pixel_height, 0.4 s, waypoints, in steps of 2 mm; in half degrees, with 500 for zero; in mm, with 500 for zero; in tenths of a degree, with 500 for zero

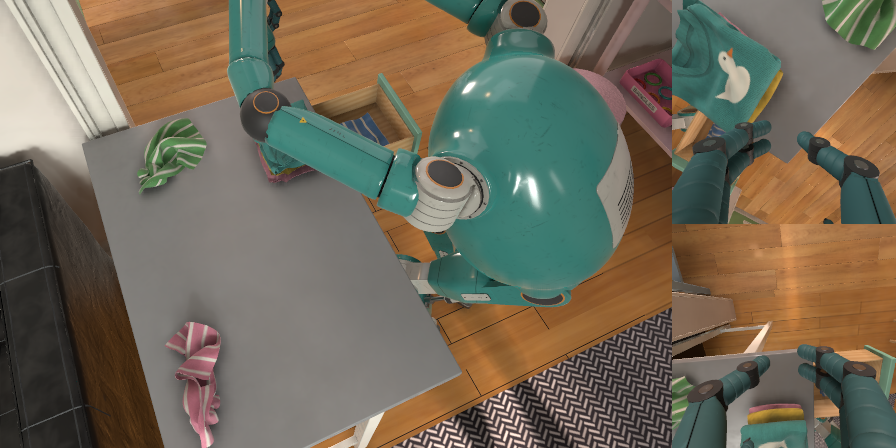R -175 898 1070, 2 100 2, 92 -2 38, 30, tips 0 -24 145, 12 23 147, -12 23 146. L -159 898 915, 1 100 -1, -85 2 52, 28, tips 0 23 145, 12 -22 146, -12 -22 147. Base. Camera 1740, 2 87 50, 100 -2 0

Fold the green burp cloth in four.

R258027421500500500499t500500500i500500500m500500500 L260073421500500500501t500500500i500499500m500499500 B558535614
